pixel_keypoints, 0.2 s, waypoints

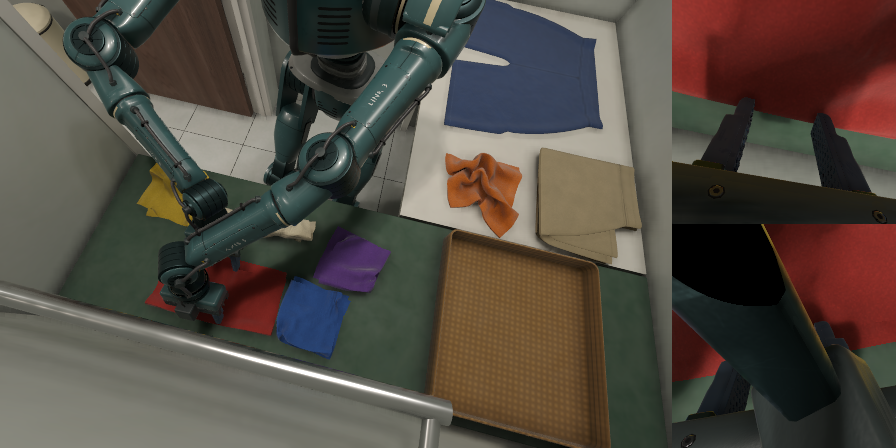R -262 90 719, -11 65 75, -98 -21 4, 48. L -285 199 677, -10 64 76, 98 21 -4, 47. Base. Camera 1530, 5 -36 -93

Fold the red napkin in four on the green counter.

R380508509403562507375552507 L358595510385638508357629508
